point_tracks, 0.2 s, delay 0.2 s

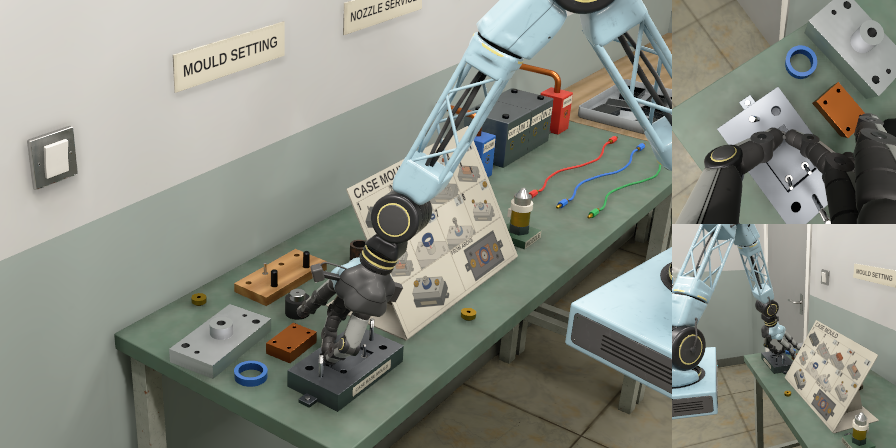R -7 212 1708, -41 82 39, -22 -51 83, 1, tips 0 -13 176, 30 103 173, 0 11 178, -30 95 176. Base. Camera 1023, 2 -89 -45
0: (359.9, 291.0, 1.661)
1: (332.0, 350.6, 1.699)
2: (329.3, 343.0, 1.717)
3: (0.000, -0.013, 0.176)
4: (0.030, 0.103, 0.173)
5: (0.000, 0.011, 0.178)
6: (-0.030, 0.095, 0.176)
base: (0.000, 0.000, 0.000)

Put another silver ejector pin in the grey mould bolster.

0: (360.0, 292.0, 1.662)
1: (332.0, 351.3, 1.700)
2: (329.4, 344.2, 1.717)
3: (0.000, -0.008, 0.174)
4: (0.030, 0.108, 0.170)
5: (0.000, 0.002, 0.175)
